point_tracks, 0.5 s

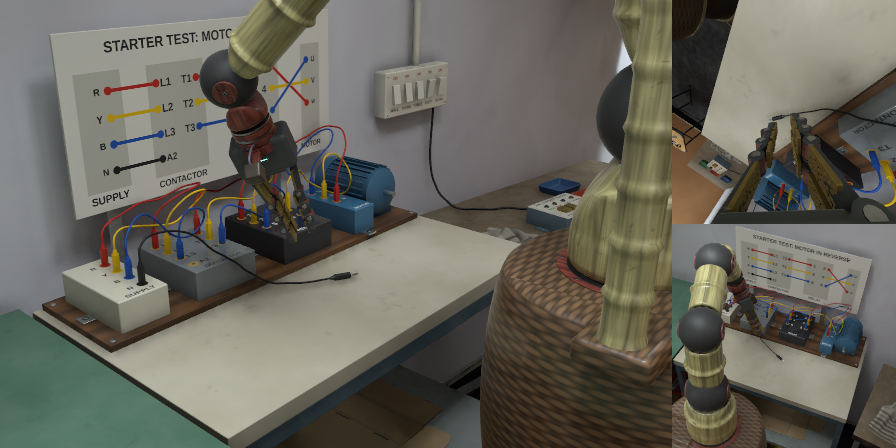R -61 -2 1191, 32 73 60, -95 27 18, 20. Base. Camera 561, -1 -93 -35
0: (270.2, 165.0, 1.119)
1: (309.2, 218.8, 1.187)
2: (286.5, 225.4, 1.194)
base: (0.000, 0.000, 0.000)

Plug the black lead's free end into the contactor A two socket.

0: (305.2, 152.6, 1.189)
1: (327.1, 220.4, 1.224)
2: (312.4, 215.8, 1.253)
